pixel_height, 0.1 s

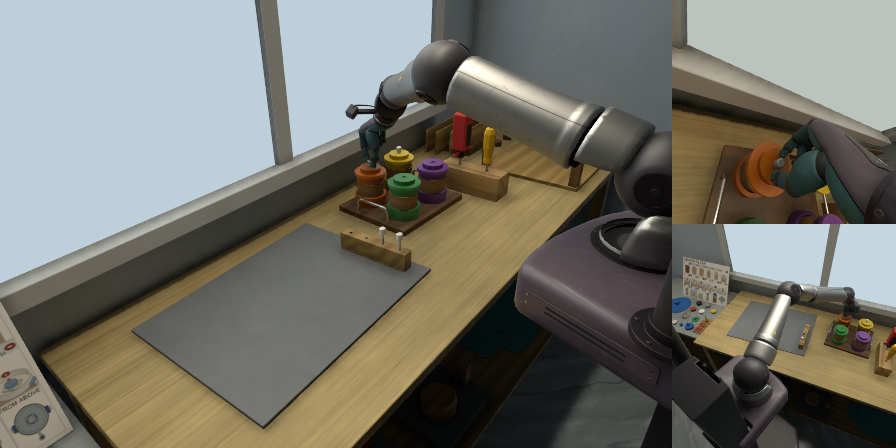R 65 503 1235, 0 100 0, -38 0 93, 11, tips 15 27 125, 15 63 126, 7 44 65, -10 42 58, -22 42 53. Base. Camera 645, -3 49 87, 100 5 0

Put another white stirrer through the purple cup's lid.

R369152165500500500505t500498500i500506499m500499507r500499506l500499503 B500500500
